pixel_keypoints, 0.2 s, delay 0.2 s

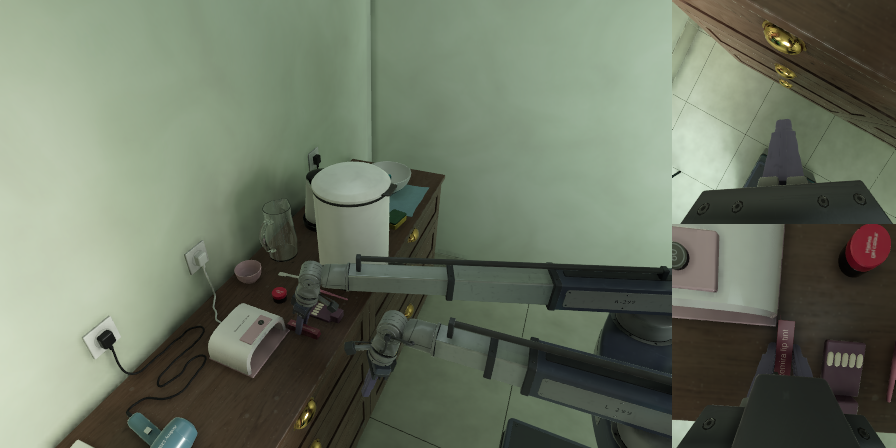R -106 315 1323, -16 75 65, 46 -52 72, 22. L 78 435 1127, -22 82 52, -12 -56 82, 0. Camera 1020, -5 -82 -57

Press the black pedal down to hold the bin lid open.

R469610494462653497467642492 L541697493528737493529747493
